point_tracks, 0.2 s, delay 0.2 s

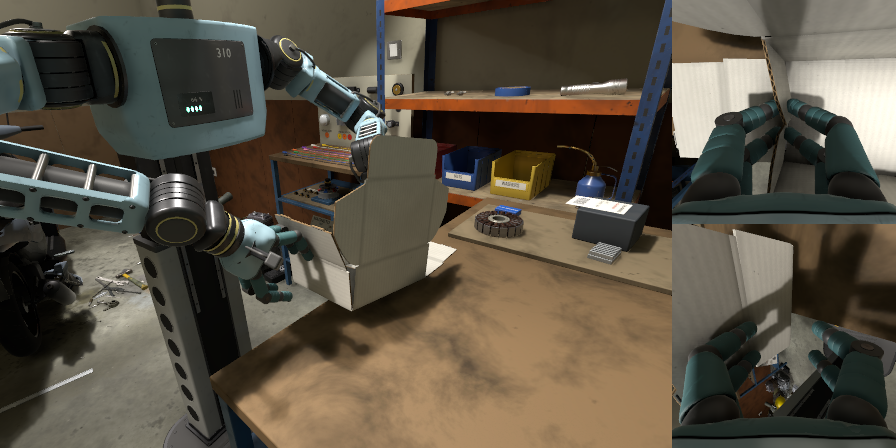R -78 78 599, 52 43 74, -45 87 -20, 56, tips 18 -36 131, 19 37 131, -19 37 131, -19 -36 131. L 132 62 785, 28 95 17, -69 32 -65, 0, tips 18 9 130, 19 -6 128, -19 -7 130, -19 6 129. Base. Camera 1257, -6 -92 -39
0: (235.8, 241.7, 0.511)
1: (298.8, 249.7, 0.607)
2: (277.1, 291.0, 0.592)
3: (0.018, -0.036, 0.131)
4: (0.019, 0.037, 0.131)
5: (-0.019, 0.037, 0.131)
6: (-0.019, -0.036, 0.131)
10: (381.4, 198.6, 0.765)
11: (392.9, 253.0, 0.778)
12: (398.2, 249.6, 0.791)
13: (0.018, 0.009, 0.130)
14: (0.019, -0.006, 0.128)
15: (-0.019, -0.007, 0.130)
16: (-0.019, 0.006, 0.129)
base: (0.000, 0.000, 0.000)

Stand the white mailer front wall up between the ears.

0: (281.1, 231.2, 0.567)
1: (327.1, 254.3, 0.662)
2: (301.6, 289.6, 0.634)
3: (0.019, -0.039, 0.131)
6: (-0.019, -0.038, 0.131)
10: (381.5, 200.1, 0.765)
11: (392.8, 254.5, 0.779)
12: (398.1, 251.1, 0.792)
13: (0.016, 0.003, 0.126)
14: (0.019, 0.008, 0.121)
15: (-0.019, 0.005, 0.123)
16: (-0.019, -0.005, 0.123)
